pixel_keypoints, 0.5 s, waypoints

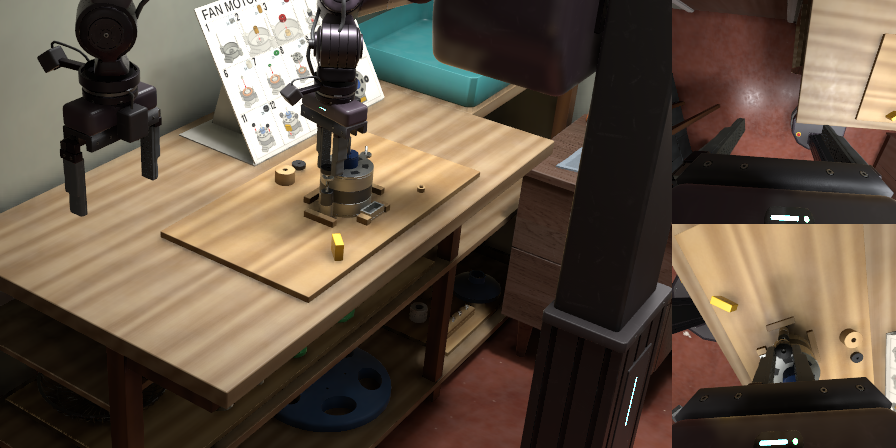R -9 -98 1847, -6 86 50, -66 -41 63, 23. L -268 -46 1361, -5 86 50, 57 -38 72, 110. Base. Camera 953, 6 -86 -50

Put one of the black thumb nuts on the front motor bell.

R499312498492415501497407495 L275307500 B500500500
